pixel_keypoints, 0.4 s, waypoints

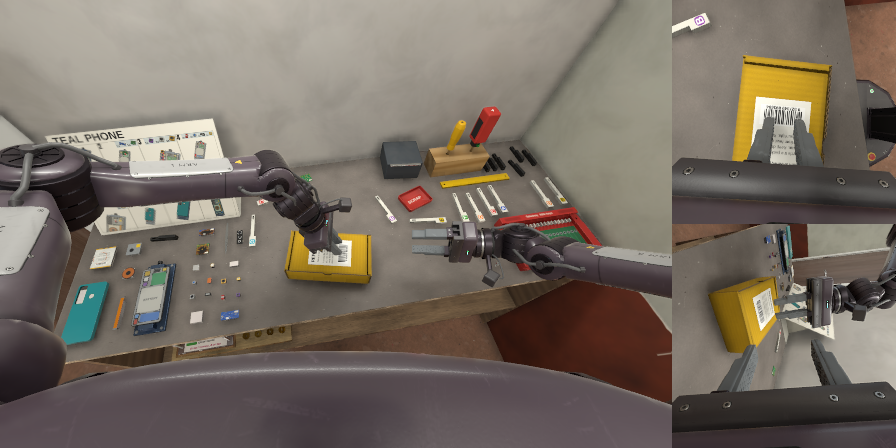R 192 44 641, -96 0 28, -24 -55 -80, 60. L 2 56 699, 42 51 75, -5 84 -54, 22. Base. Head 0 57. Camera 1521, 0 -54 -84

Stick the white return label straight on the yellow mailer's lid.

R635527499 L437486446464547436464506474 B500500500 E501500
